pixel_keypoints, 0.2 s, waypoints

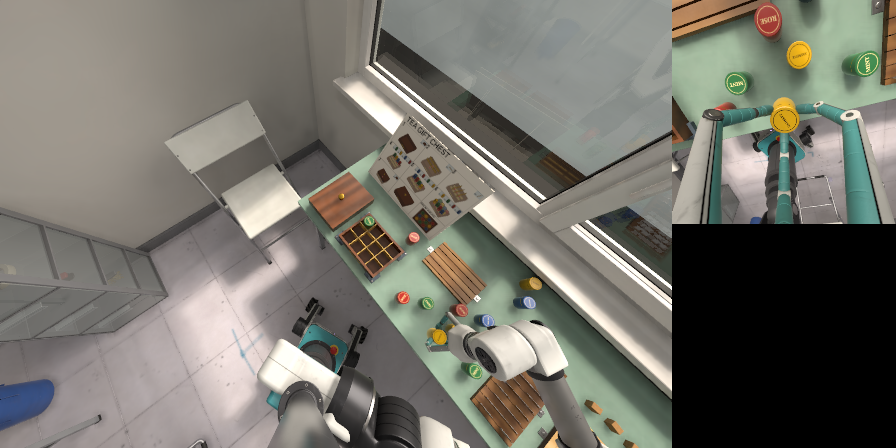R 324 356 710, 1 36 93, -14 92 -36, 38, tips 0 -24 198, 23 14 199, -22 13 199. Base. Camera 907, -1 -36 -93

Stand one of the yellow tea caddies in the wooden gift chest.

R608638516591626509592648517t500518495i477486492m523486491 B500500500
